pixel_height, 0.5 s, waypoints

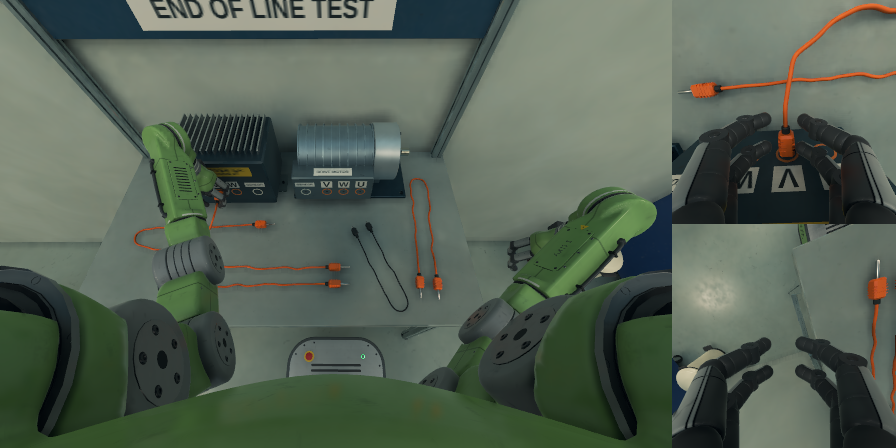R 492 640 238, 0 100 0, -95 0 30, 26, tips 18 -21 146, 18 21 146, -18 21 146, -18 -21 146. L -383 672 462, 0 100 6, -100 0 8, 28, tips 18 22 146, 18 -22 147, -18 -22 147, -18 22 146. Base. Head 0 61. Camera 767, 0 87 49, 100 0 0

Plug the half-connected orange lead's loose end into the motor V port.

R523263127t500500500i500501500m500501500r500499500 L223206107499564500499t500500500i500500500m500500500r500500500 B500500500 E500500
